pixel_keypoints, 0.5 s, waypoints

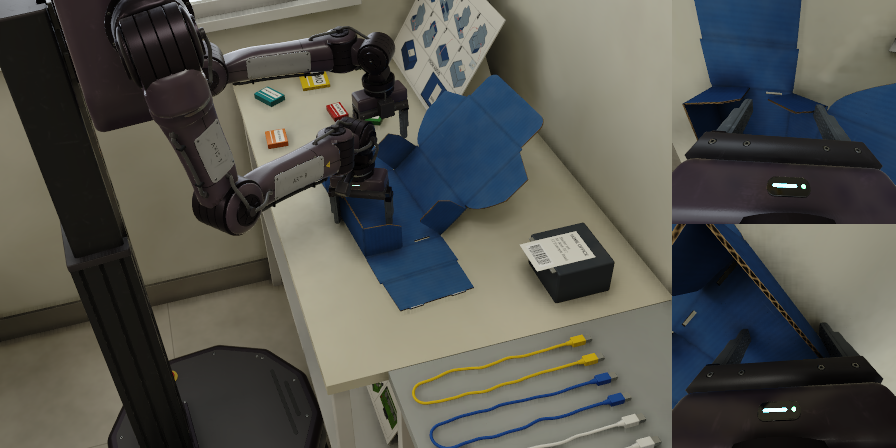R 57 -11 1694, 10 77 63, -96 -9 26, 100. L 103 -190 1775, 10 76 64, 94 -29 20, 89. Base. Camera 1099, -8 -76 -64

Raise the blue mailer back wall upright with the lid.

R523430504552503505500494502 L517320498541381498499398497 B500500500
